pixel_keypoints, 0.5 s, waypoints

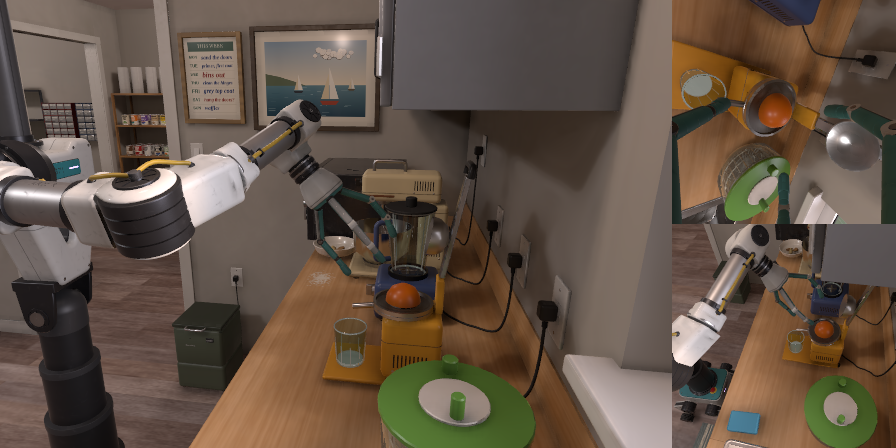R 79 58 899, 65 75 11, 69 -53 -49, 123, tips 0 -80 200, 54 31 199, -54 31 199. Camera 571, 0 -96 -27

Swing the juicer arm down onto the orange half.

R499451491532528499564476460t500508500i499500500m500500500
